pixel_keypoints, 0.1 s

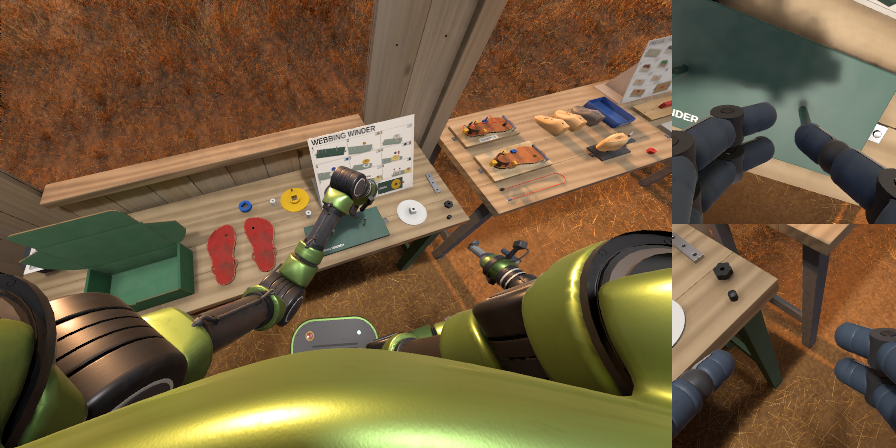R 459 77 686, 36 -29 88, 88 42 -22, 59, tips 0 -39 146, 12 38 146, -12 38 146. L 83 -49 830, -4 43 90, 83 -49 27, 11, tips 0 15 146, 12 -13 147, -12 -13 147. Base. Head -4 62. Camera 1636, 0 -47 -88

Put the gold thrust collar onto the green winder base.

R662564500637527501667546498t500500500i500500500m500500500 L526456490526470504509485489t500522500i500477500m500477500 B500500500
